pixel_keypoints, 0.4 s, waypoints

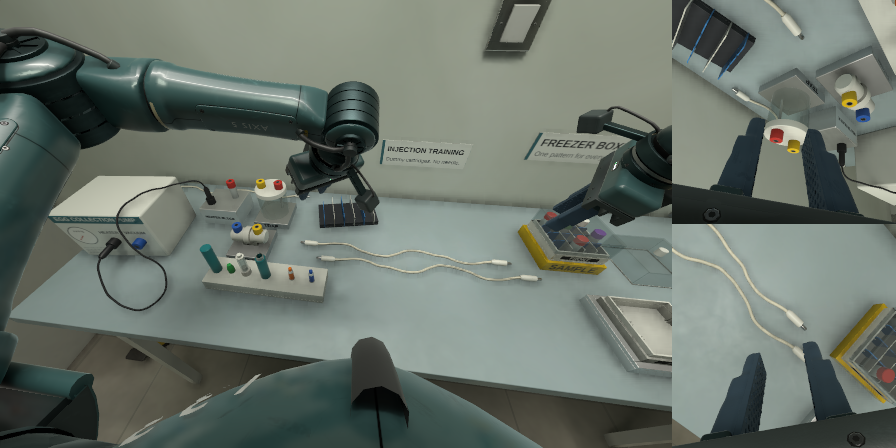R 379 -14 401, -5 44 90, 65 -67 37, 31. L -47 -66 463, -31 25 92, -85 36 -39, 31. Base. Camera 482, 0 -72 -69

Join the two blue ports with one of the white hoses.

R757422644718516563715484578 L531421585489478525503459546 B500500500
